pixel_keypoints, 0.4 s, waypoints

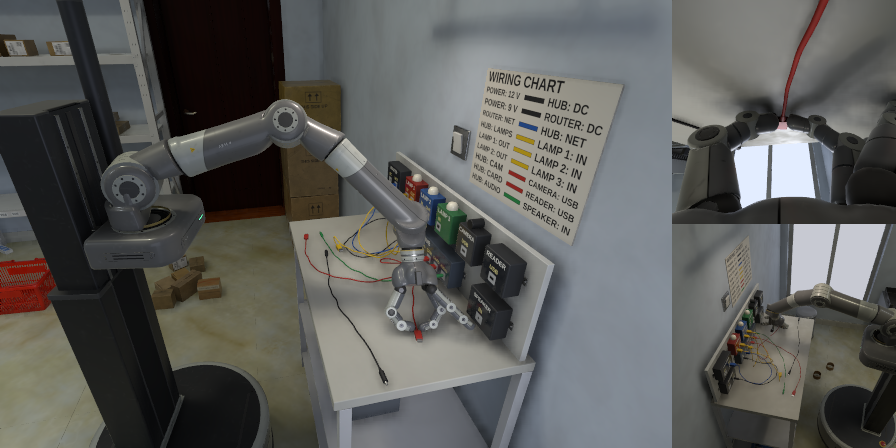R 207 268 939, 6 100 -6, 100 -6 0, 9, tips 0 -19 158, 30 127 155, 0 14 161, -30 123 158. Camera 671, -1 -89 -45

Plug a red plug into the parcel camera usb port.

R577584500576655499584654499t500516492i500492507m500475484r500488510
